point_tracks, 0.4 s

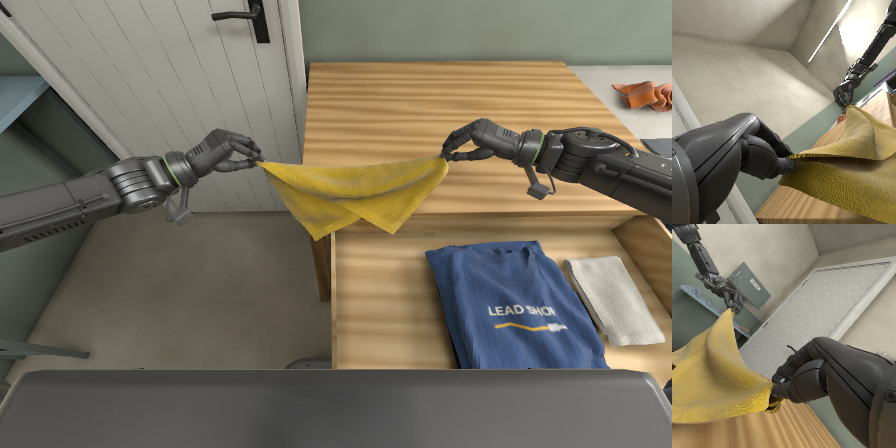R 226 -141 524, -58 14 80, -66 -66 -37, 0, tips 12 33 105, 19 44 106, 3 43 107, -11 38 102, -23 40 92. L -152 -125 500, 65 -4 76, -52 71 47, 0, tips 12 -33 105, 17 -43 106, 4 -41 106, -11 -38 102, -23 -40 92. Base. Head 0 57. Camera 636, 0 -54 -84
0: (514.3, 127.2, 0.428)
1: (449.2, 156.7, 0.527)
2: (444.2, 149.1, 0.520)
3: (0.012, 0.033, 0.105)
4: (0.019, 0.044, 0.106)
5: (0.003, 0.043, 0.107)
6: (-0.011, 0.038, 0.102)
7: (-0.023, 0.040, 0.092)
10: (189.4, 146.2, 0.409)
11: (254.5, 162.2, 0.505)
12: (258.3, 153.6, 0.495)
13: (0.012, -0.033, 0.105)
14: (0.017, -0.043, 0.106)
15: (0.004, -0.041, 0.106)
16: (-0.011, -0.038, 0.102)
17: (-0.023, -0.040, 0.092)
base: (0.000, 0.000, 0.000)
head: (0.000, 1.001)

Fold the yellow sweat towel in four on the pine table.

0: (490.8, 126.7, 0.485)
1: (437.6, 155.0, 0.587)
2: (432.7, 148.4, 0.580)
3: (0.014, 0.049, 0.100)
4: (0.017, 0.036, 0.103)
5: (0.004, 0.037, 0.103)
10: (205.8, 153.1, 0.453)
11: (261.8, 163.9, 0.551)
12: (265.1, 155.8, 0.542)
13: (0.014, -0.048, 0.100)
14: (0.016, -0.033, 0.102)
15: (0.004, -0.037, 0.103)
